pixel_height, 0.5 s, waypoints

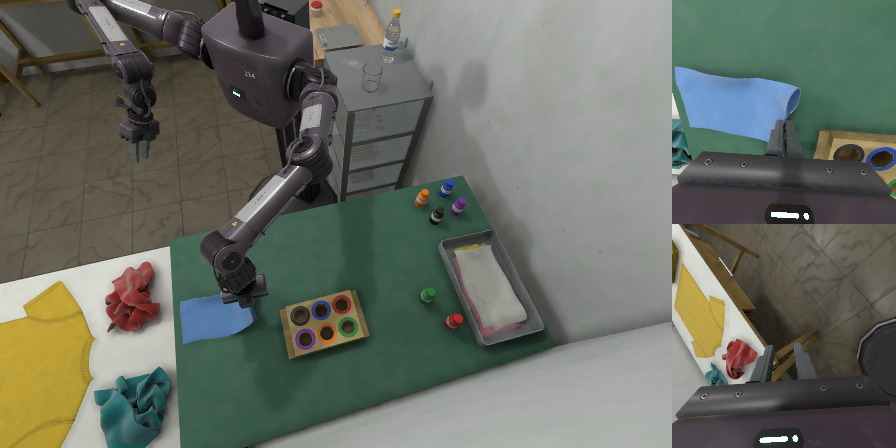R -611 873 697, -31 87 -39, 32 48 82, 28. L -210 919 240, -6 100 -2, 97 6 24, 3. Base. Camera 996, 3 89 46, 100 -3 0

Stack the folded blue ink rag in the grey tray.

R139155122 L234297116500500500498 B500500500
